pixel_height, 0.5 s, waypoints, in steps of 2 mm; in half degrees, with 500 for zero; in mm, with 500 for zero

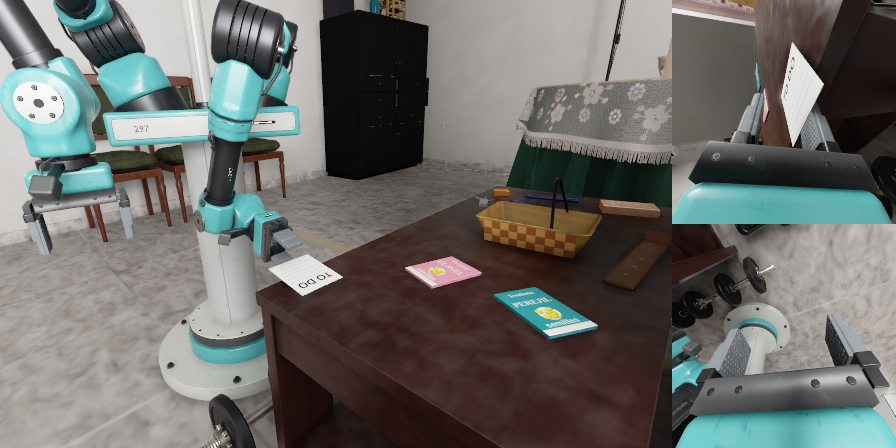R -379 172 489, 0 100 1, -84 0 -54, 94. L -104 289 660, 66 30 -69, -20 95 22, 46. Camera 822, -1 32 95, 100 4 0

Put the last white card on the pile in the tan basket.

R088235325 L290254266500500500488
